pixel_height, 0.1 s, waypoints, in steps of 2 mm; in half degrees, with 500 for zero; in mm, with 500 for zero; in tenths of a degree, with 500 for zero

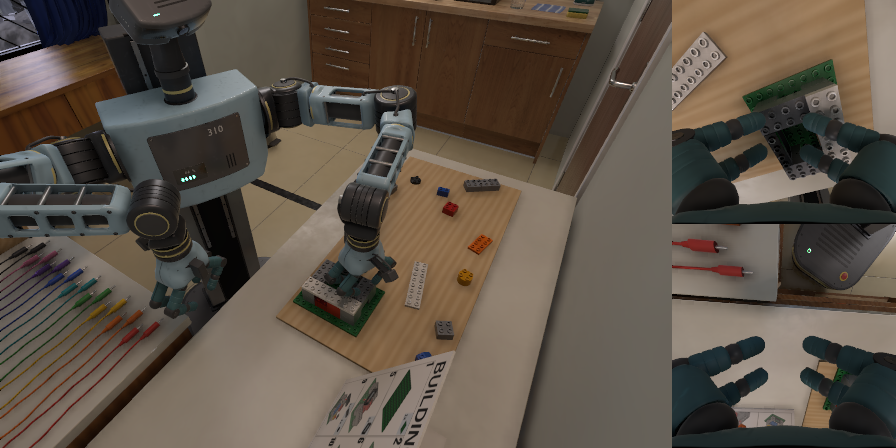R -269 575 403, 0 100 0, 46 0 89, 32, tips 19 -24 109, 19 24 109, -19 24 109, -19 -24 109. L 39 626 465, -1 100 0, -82 0 -57, 32, tips 19 24 109, 19 -24 109, -19 -24 109, -19 24 109. Base. Camera 1451, -1 69 72, 100 2 0

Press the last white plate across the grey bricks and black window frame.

R196296438500501500501t500500500i500500500m500500500r500500500 L393276410500557499499t500500500i500500500m500500500r500500500 B500500500
